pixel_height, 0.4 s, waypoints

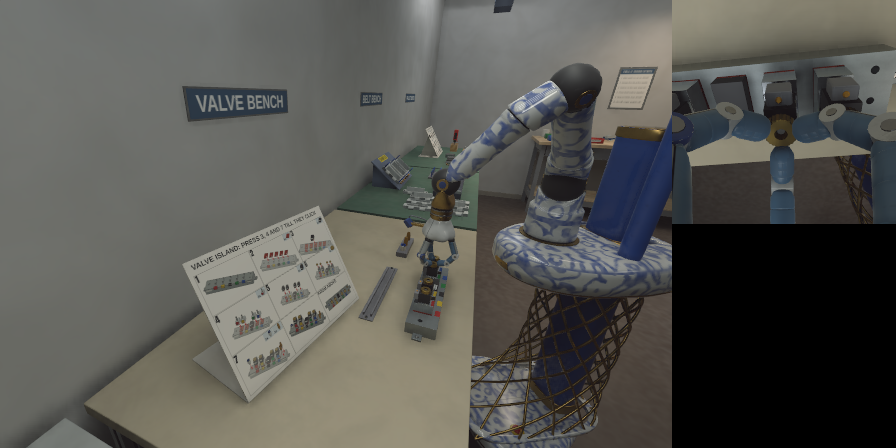R 297 467 824, 0 100 0, 86 0 51, 18, tips 0 -19 132, 14 7 132, -15 7 132. Base. Camera 565, 0 38 92, 100 -1 0

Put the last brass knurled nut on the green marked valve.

R433264096500602500485t500506497i495496497m505495496 B500500500
